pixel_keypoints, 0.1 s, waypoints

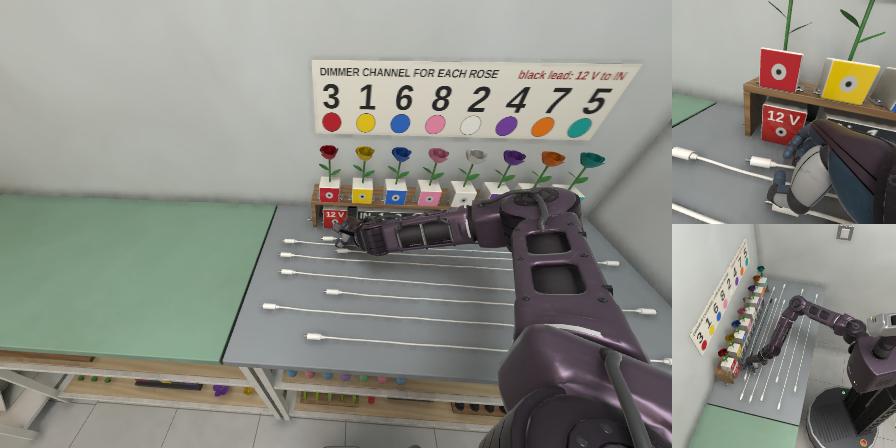R 6 39 718, -52 50 70, 21 -72 67, 9, tips 15 24 90, 15 55 91, 5 37 63, -8 34 56, -18 33 50. Base. Camera 543, 0 -73 -68

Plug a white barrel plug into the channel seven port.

R518486527492523527496513527t500500500i500500500m500500499r500500500l500500500 B500500500
